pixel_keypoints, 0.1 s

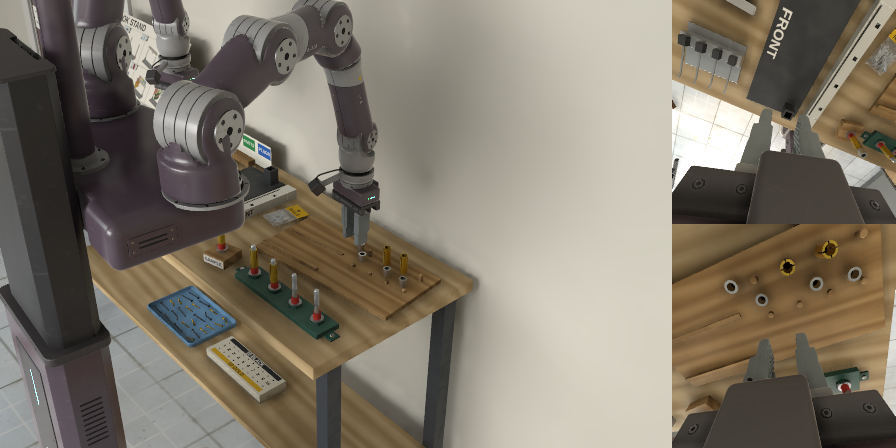R 39 22 1704, -1 86 51, 60 42 -69, 27. L -352 -237 1882, 0 86 51, 83 29 -47, 27. Base. Camera 1749, 0 -86 -52

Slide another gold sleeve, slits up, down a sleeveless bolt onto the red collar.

R541435513533505512547518512 L340268500 B500500500
